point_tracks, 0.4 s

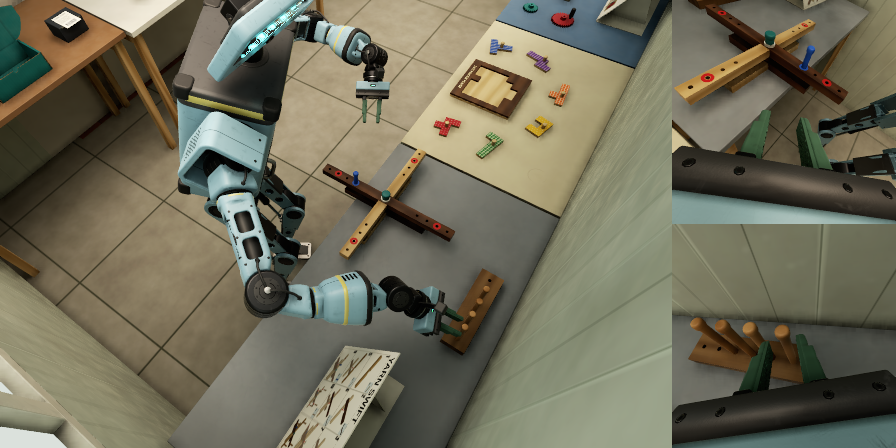R 312 262 1126, 81 45 36, -25 84 -48, 30. L 119 -355 1474, -5 100 6, -100 -5 7, 34. Base. Camera 1240, -4 -50 -86
0: (421.1, 306.6, 1.082)
1: (456.8, 315.4, 1.138)
2: (454.4, 333.9, 1.114)
10: (372.1, 82.2, 1.467)
11: (362.3, 118.0, 1.476)
12: (378.2, 118.5, 1.472)
base: (0.000, 0.000, 0.000)

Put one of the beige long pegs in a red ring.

0: (428.8, 312.2, 1.099)
1: (463.7, 320.6, 1.154)
2: (461.5, 338.9, 1.130)
10: (372.0, 82.1, 1.467)
11: (362.3, 117.9, 1.476)
12: (378.2, 118.4, 1.472)
